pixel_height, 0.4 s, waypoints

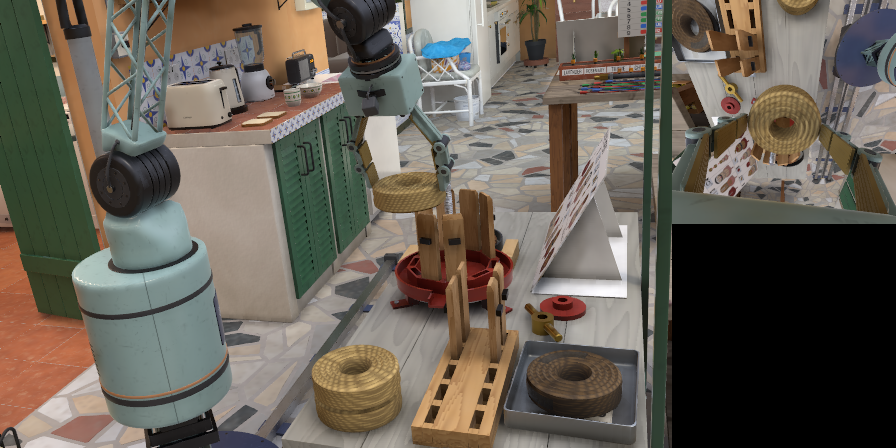R 88 373 1275, 16 95 28, -87 0 49, 137. Base. Camera 690, -4 33 94, 99 13 0

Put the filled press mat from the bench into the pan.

R429148352503490499491 B500500500
